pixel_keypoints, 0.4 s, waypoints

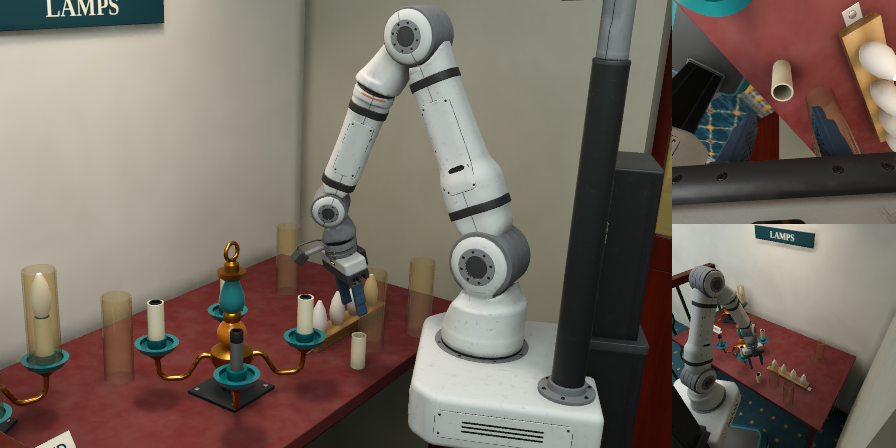R 36 162 1692, 21 89 41, -46 -28 84, 55. Camera 809, 4 -95 -30

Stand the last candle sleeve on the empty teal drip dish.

R512580517530668513517646515
